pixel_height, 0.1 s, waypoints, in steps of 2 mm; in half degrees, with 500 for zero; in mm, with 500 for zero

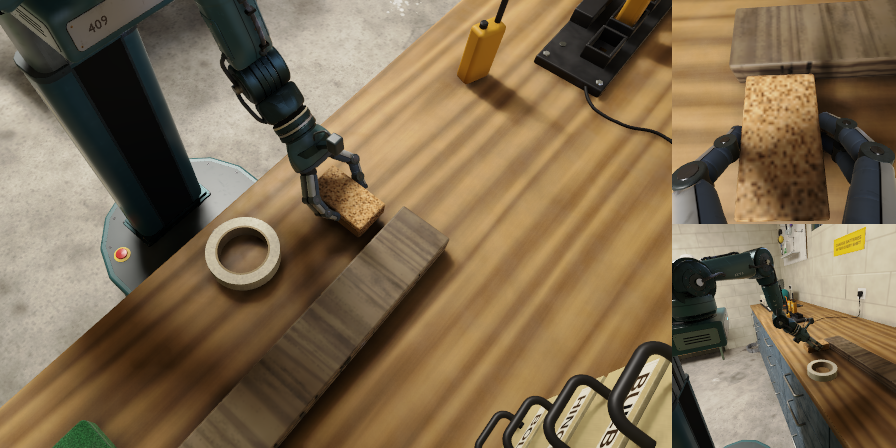R 30 676 408, 54 69 -47, -66 0 -75, 57, tips 0 -38 122, 10 34 123, -10 33 123. Camera 1595, 2 88 47, 100 -2 0

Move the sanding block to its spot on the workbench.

R343204452500499500485t500508499i500494499m500493499
